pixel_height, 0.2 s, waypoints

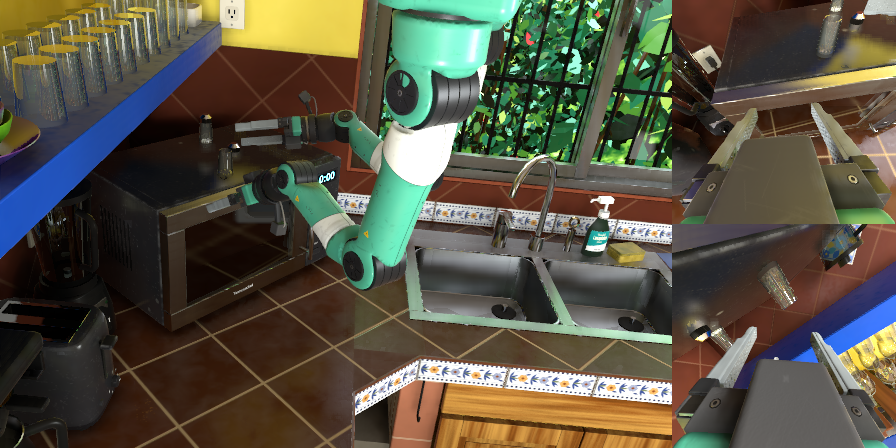R -176 507 1407, -99 15 -5, -6 -66 -75, 80. L -176 587 1202, -59 54 60, 72 1 70, 80. Base. Camera 908, 4 46 89, 100 -9 0

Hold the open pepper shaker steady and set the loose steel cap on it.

R239129390534491470500 L233184349506504504500 B500500500
